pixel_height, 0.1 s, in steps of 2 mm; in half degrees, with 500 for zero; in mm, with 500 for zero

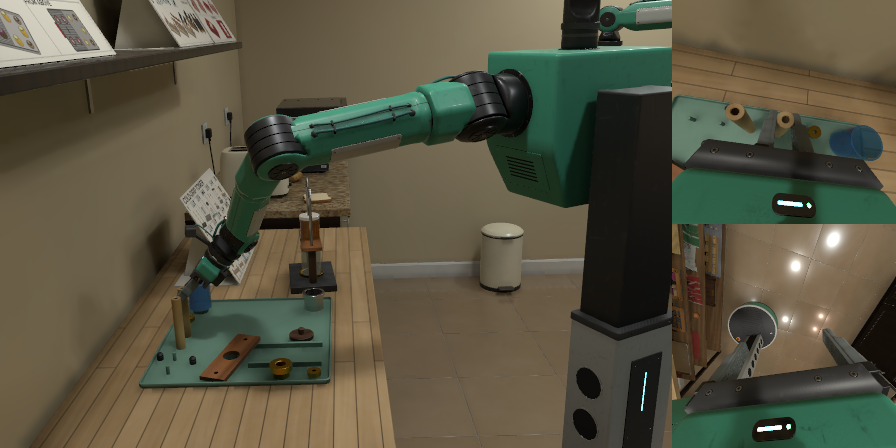R 753 206 1879, 0 100 0, 90 0 44, 110. L -383 594 1441, -71 71 0, 0 0 100, 21. Camera 1555, -1 29 96, 100 3 0

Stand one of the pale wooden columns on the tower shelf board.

R603095675500500500500 L181292484500500500491
